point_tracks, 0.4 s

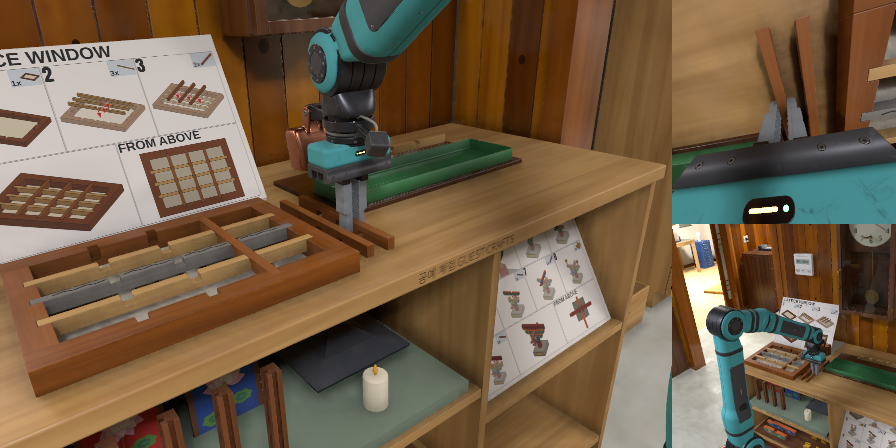R 23 -4 758, 4 92 39, -81 26 -53, 11. Camera 307, -4 -92 -39
0: (348.4, 138.7, 0.711)
1: (359.3, 217.4, 0.766)
2: (342.5, 222.9, 0.750)

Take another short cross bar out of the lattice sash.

0: (348.0, 139.8, 0.711)
1: (363.5, 216.9, 0.770)
2: (337.4, 225.4, 0.745)
